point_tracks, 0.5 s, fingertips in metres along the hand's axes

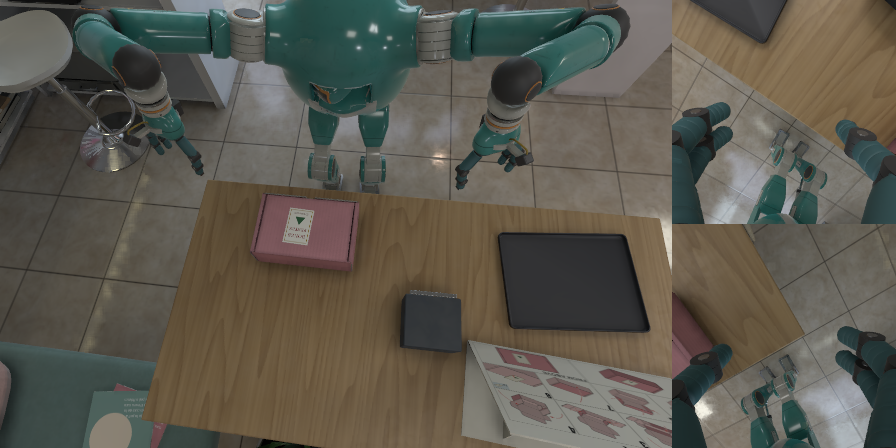R -347 -148 829, -5 49 87, -82 -52 25, 92, tips 0 -55 145, 12 54 147, -12 54 146. L 311 -108 782, 13 49 86, -90 41 -10, 92, tips 0 55 145, 12 -54 147, -12 -54 146. Base. Camera 891, -5 -37 -93
0: (160.5, 116.8, 0.725)
1: (197.9, 168.7, 0.815)
2: (162.0, 144.9, 0.843)
3 thumb: (0.000, -0.055, 0.145)
4 index: (0.012, 0.054, 0.147)
5 middle: (-0.012, 0.054, 0.146)
10: (496.8, 131.8, 0.679)
11: (459.6, 182.7, 0.776)
12: (505.5, 161.4, 0.788)
13 thumb: (0.000, 0.055, 0.145)
14 index: (0.012, -0.054, 0.147)
15 middle: (-0.012, -0.054, 0.146)
base: (0.000, 0.000, 0.000)

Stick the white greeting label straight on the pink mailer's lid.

done
